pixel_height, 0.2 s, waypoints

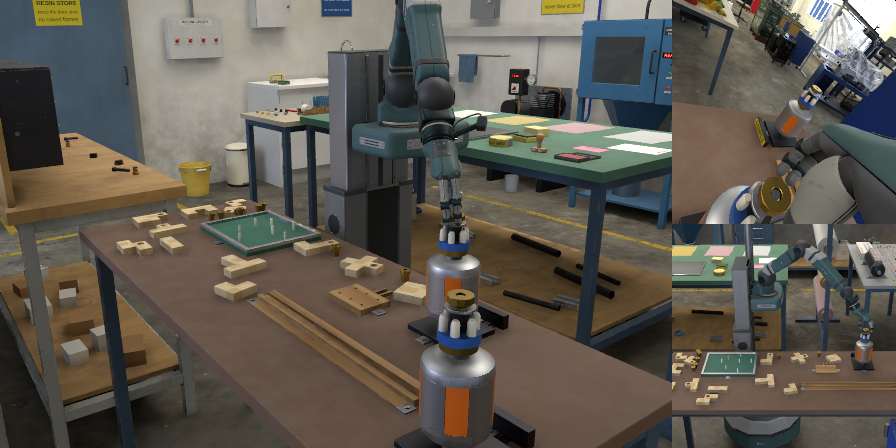R 212 329 1124, 15 99 -4, -19 -1 -98, 47, tips 15 16 125, 22 78 125, 4 78 125. Base. Camera 569, -1 29 96, 100 2 0

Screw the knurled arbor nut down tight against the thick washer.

R454213240496437547500t500500500i499502500m500500500 B500500500
